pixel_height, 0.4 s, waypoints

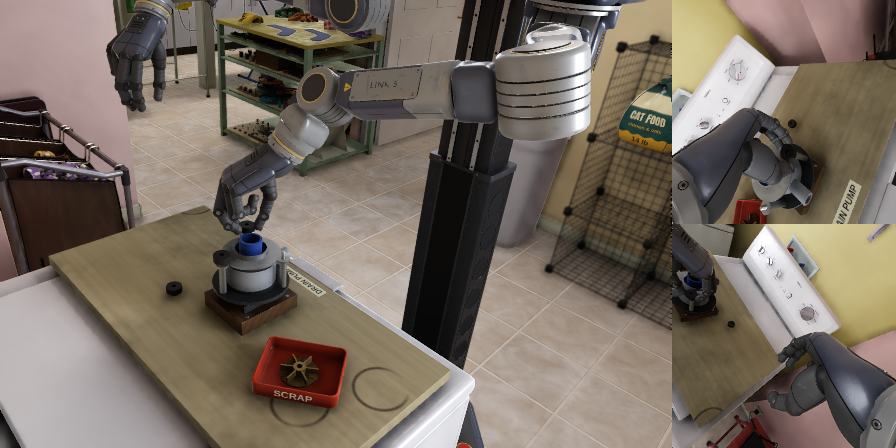R -311 295 922, 0 100 0, -30 0 -96, 46, tips 15 17 124, 23 77 125, 6 77 125, -10 40 66, -22 39 59. L -109 424 730, 1 100 -1, 98 0 19, 18, tips 16 -31 124, 23 -64 125, 6 -63 125, -10 -40 63, -21 -39 57. Base. Camera 567, 4 49 87, 100 -7 0

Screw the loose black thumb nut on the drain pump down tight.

R146097272500500500501t500500500i500500500m500501500r500500500l500500500 L246222143500559500485t500492498i500505499m500505498r500500495l500499496 B500500500
